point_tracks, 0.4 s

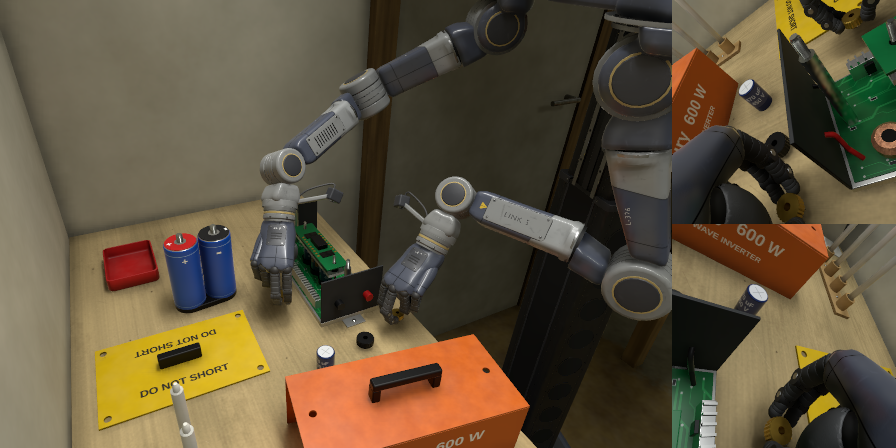R -97 130 871, -2 85 52, -6 52 -85, 17, tips 15 31 124, 23 63 125, 6 64 125, -11 43 56, -22 42 51. L 116 164 860, -2 86 51, 74 -33 59, 17, tips 15 -31 124, 23 -62 125, 6 -63 125, -10 -43 56, -22 -42 51. Base. Camera 611, 3 -86 -51
0: (281.5, 238.8, 0.809)
1: (285.3, 285.4, 0.887)
2: (282.3, 297.9, 0.855)
3: (0.015, 0.031, 0.124)
4: (0.023, 0.063, 0.125)
5: (0.006, 0.064, 0.125)
6: (-0.011, 0.043, 0.056)
7: (-0.022, 0.042, 0.051)
10: (402.9, 257.8, 0.798)
11: (403.0, 305.8, 0.871)
12: (389.9, 314.5, 0.849)
13: (0.015, -0.031, 0.124)
14: (0.023, -0.062, 0.125)
15: (0.006, -0.063, 0.125)
16: (-0.010, -0.043, 0.056)
17: (-0.022, -0.042, 0.051)
base: (0.000, 0.000, 0.000)

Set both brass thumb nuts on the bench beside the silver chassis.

0: (282.9, 254.6, 0.827)
1: (285.5, 301.4, 0.899)
2: (283.8, 309.1, 0.880)
3: (0.016, 0.044, 0.120)
4: (0.023, 0.056, 0.123)
5: (0.006, 0.057, 0.123)
6: (-0.011, 0.044, 0.056)
10: (402.0, 265.5, 0.807)
11: (399.4, 314.0, 0.875)
12: (391.7, 319.3, 0.862)
13: (0.015, -0.043, 0.120)
14: (0.023, -0.057, 0.123)
15: (0.006, -0.058, 0.123)
16: (-0.010, -0.042, 0.057)
17: (-0.022, -0.041, 0.051)
